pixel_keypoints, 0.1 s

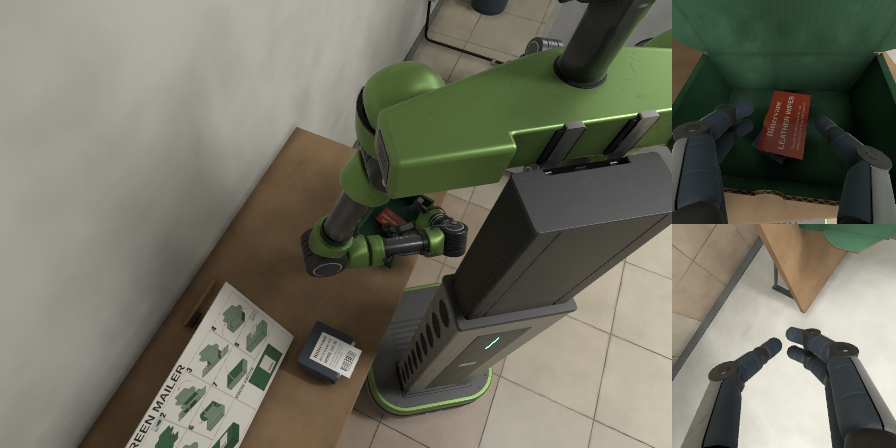R 419 -397 1370, -79 28 55, -56 5 -83, 4, tips 0 -11 145, 12 11 147, -12 10 146. L 186 -14 1347, -69 -3 72, 56 -66 51, 67, tips 0 43 146, 12 -41 147, -12 -42 147. Base. Camera 2043, -1 -48 -88

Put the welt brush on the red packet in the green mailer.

R673279500635307497633305503t500500500i500499500m500500500 L597484470569471471557496473i500499500 B500500500
